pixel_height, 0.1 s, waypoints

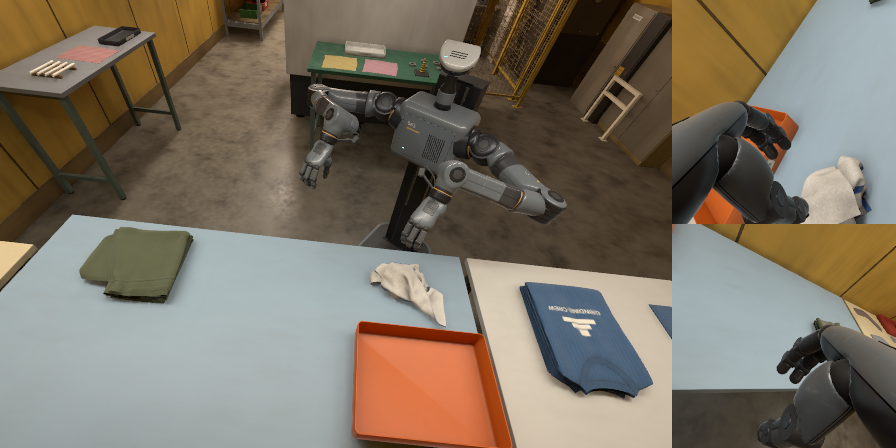R -6 712 863, 0 100 -1, -62 -1 -78, 55, tips 17 11 124, 27 83 125, 6 83 125, -16 83 121. L 299 711 620, -1 100 0, 62 1 79, 55, tips 16 -11 123, 27 -83 124, 6 -83 124, -16 -82 121. Base. Camera 959, 6 74 67, 100 -8 0

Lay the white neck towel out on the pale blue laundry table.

R318178247500499500501t500500500i500500500m500500500r500500500 L411233249500502500499t500500500i500500500m500500500r500501500 B500500604
